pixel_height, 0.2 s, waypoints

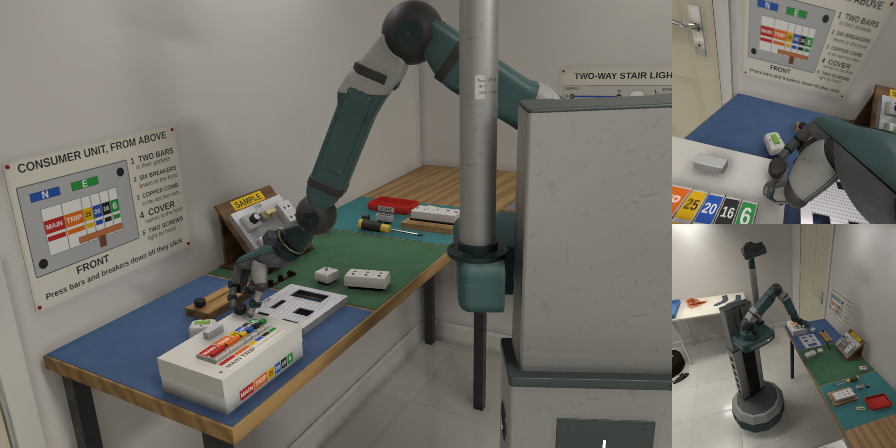R -213 505 1088, -33 89 -32, -69 0 72, 23, tips 14 19 124, 16 72 125, 7 43 71. Base. Camera 586, -2 31 95, 100 6 0

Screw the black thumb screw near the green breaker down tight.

R240305080515481489498t501502500i500500500m500500503 B500500500
